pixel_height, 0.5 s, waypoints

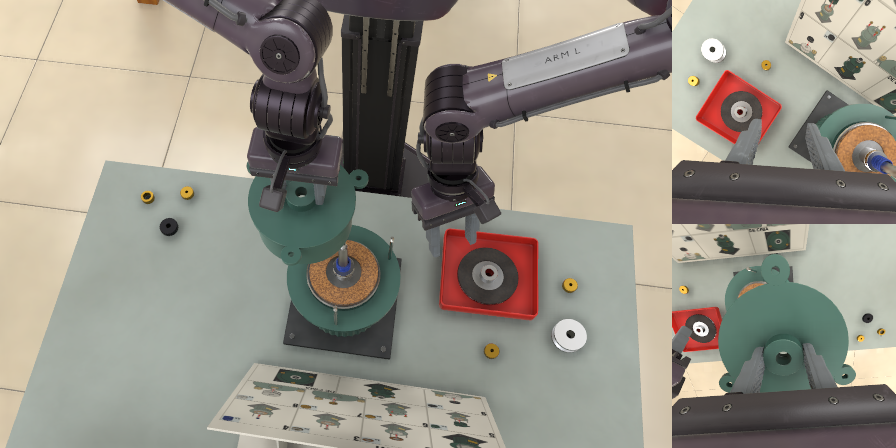R -62 785 419, 0 100 1, -99 0 15, 42. L 165 919 402, 11 95 -30, -94 0 -35, 51. Base. Camera 1178, -2 90 43, 100 2 0

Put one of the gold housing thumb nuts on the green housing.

R344225340499500500488 L506253189512462507500 B500500500
